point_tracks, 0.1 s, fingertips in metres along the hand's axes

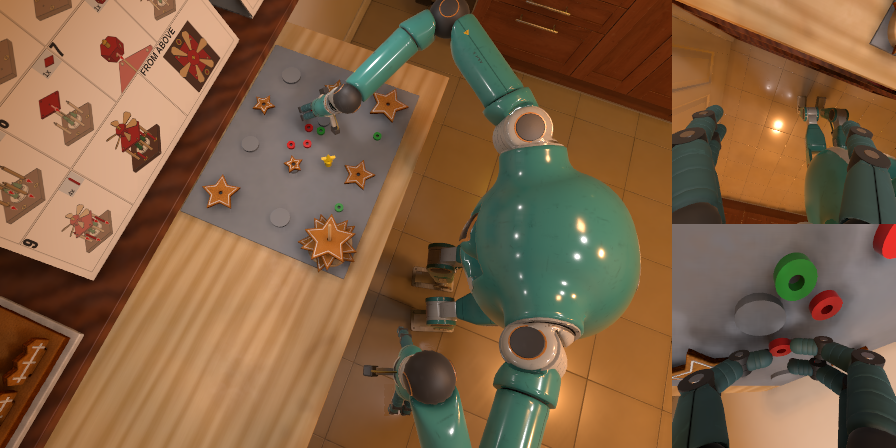R -70 -349 1196, -42 -15 90, -85 41 -33, 15, tips 0 -20 129, 12 14 130, -12 10 130. L 127 290 780, -2 31 95, 10 -94 31, 126, tips 0 75 145, 12 -74 147, -12 -74 147. Base. Camera 1058, 2 -31 -95
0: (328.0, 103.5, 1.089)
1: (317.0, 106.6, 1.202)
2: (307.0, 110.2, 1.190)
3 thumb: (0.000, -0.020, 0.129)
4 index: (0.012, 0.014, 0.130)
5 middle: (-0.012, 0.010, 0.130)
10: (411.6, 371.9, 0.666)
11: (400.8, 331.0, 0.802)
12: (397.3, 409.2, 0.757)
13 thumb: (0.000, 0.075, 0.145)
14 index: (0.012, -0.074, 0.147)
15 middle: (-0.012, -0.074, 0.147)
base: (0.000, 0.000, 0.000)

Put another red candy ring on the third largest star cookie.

0: (329.5, 107.6, 1.064)
1: (315.5, 111.5, 1.174)
2: (309.7, 113.8, 1.167)
3 thumb: (0.000, -0.018, 0.128)
4 index: (0.012, 0.010, 0.129)
5 middle: (-0.012, 0.010, 0.129)
10: (411.8, 372.0, 0.666)
11: (400.9, 331.1, 0.802)
12: (397.5, 409.4, 0.757)
